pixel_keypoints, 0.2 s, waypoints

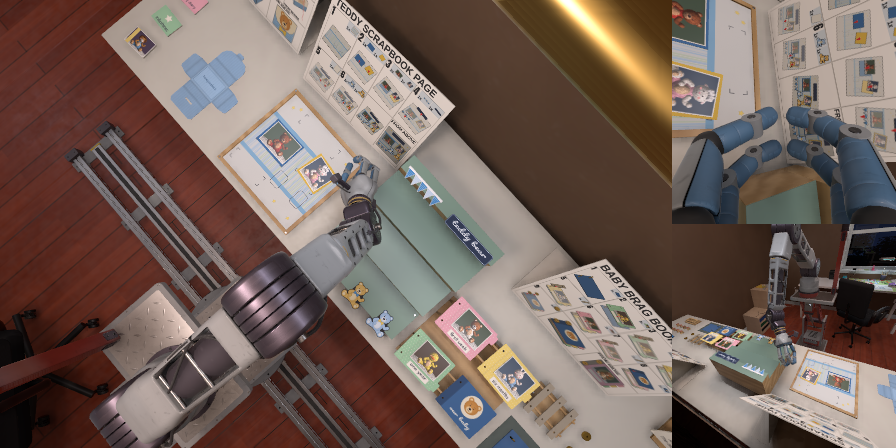R 60 -154 1034, 3 -69 72, 65 -54 -53, 7, tips 18 -13 144, 18 10 143, -18 10 143, -18 -10 143. Base. Camera 1192, -1 -6 -100

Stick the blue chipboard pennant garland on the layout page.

R537472497534429494544415481t500494502i500509504m500509504r500491503 B500500500
